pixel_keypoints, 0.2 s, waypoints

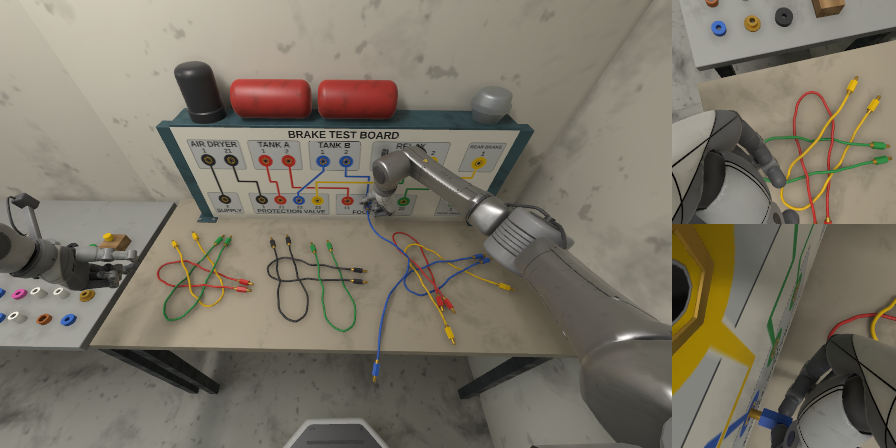R 105 -57 878, -59 23 77, 76 47 45, 1, tips 18 38 121, 19 63 123, 7 49 68, -11 46 60. L -442 86 572, 70 6 71, 62 -54 -57, 12, tips 16 -31 122, 18 -71 123, 7 -47 80, -11 -43 71. Base. Head -1 47. Camera 701, 0 -68 -73

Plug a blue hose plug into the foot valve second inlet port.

R556457502528472504531474499t499522490i504482490m500500499r500500500 L222561501302552501300561501t500500500i500500500m500500500r500500500 B500500500
